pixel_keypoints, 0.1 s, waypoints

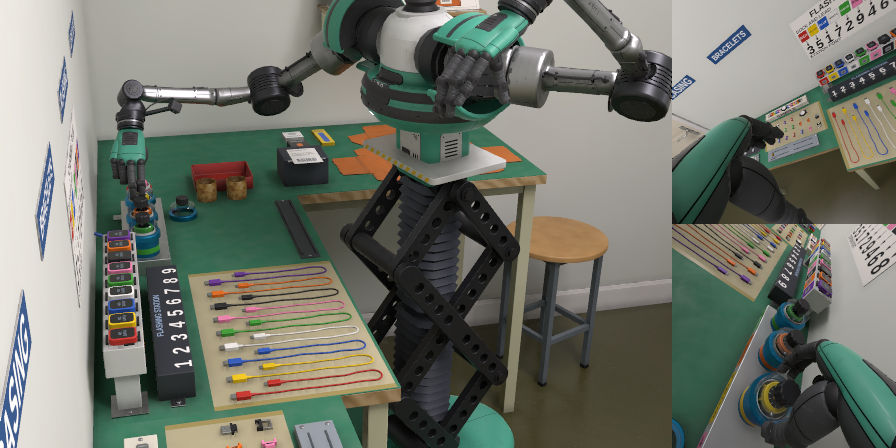R -445 -76 2017, -1 92 40, 11 40 -91, 59, tips 15 10 125, 24 84 125, 7 84 125, -10 40 66, -22 39 60. L 204 -183 1329, 0 92 40, 88 -19 44, 96, tips 15 12 123, 21 -106 124, 4 -106 125, -13 -107 122, -28 -104 102. Base. Camera 1634, 0 -92 -39

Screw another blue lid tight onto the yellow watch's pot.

R300373500306440498303457502t500504500i500496500m500496500r500500500l500500500 L640196500665309500603324500 B500500500
